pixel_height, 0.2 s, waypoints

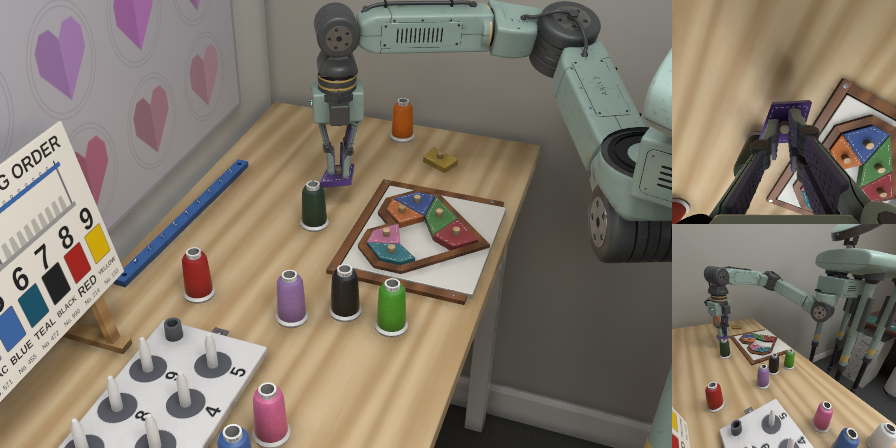R -10 749 1239, -1 100 1, 100 1 9, 10. Base. Camera 829, -1 58 82, 100 2 0

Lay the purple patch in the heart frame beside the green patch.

R362173083499490500490 B500500500
